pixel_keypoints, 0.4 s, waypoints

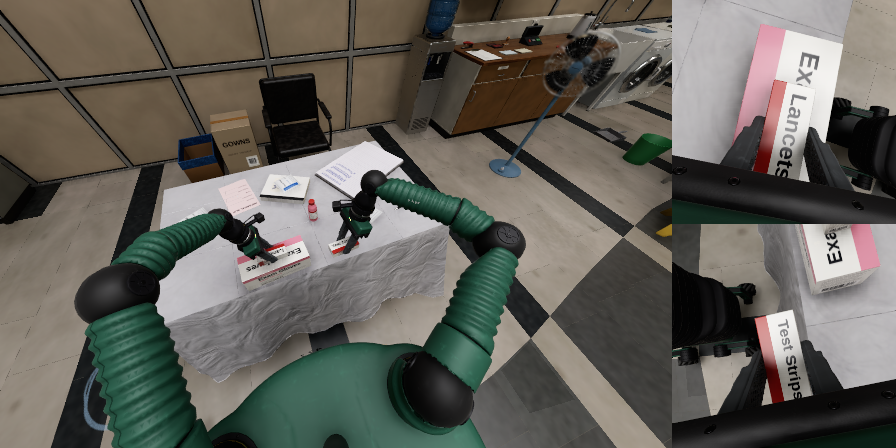R 27 72 773, -29 69 67, -42 -72 56, 40. L -244 112 848, 33 46 83, 42 71 -56, 45. Base. Camera 848, 0 -62 -79

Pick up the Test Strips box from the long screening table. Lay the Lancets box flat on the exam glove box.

R519493500510538504504522496 L415524500438558490432528510 B500500500
